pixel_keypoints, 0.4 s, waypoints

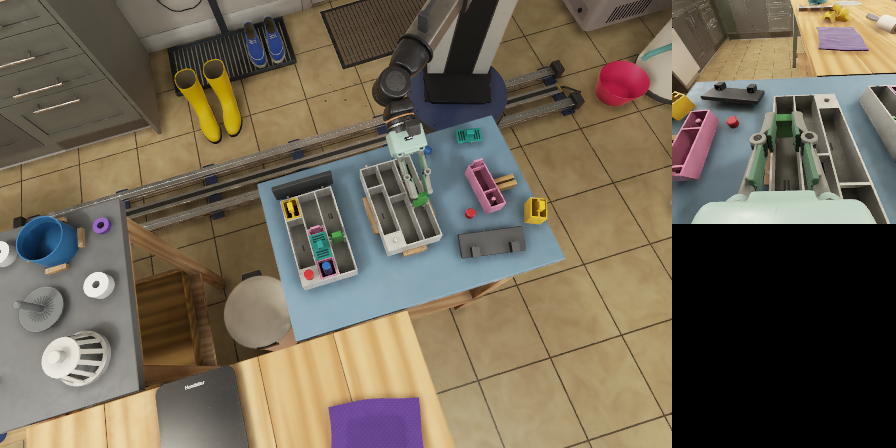R 182 -75 861, 28 96 4, -96 28 -3, 20. Base. Camera 882, -7 -34 -94

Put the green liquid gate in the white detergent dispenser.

R566376527585452527577456528 B500500500
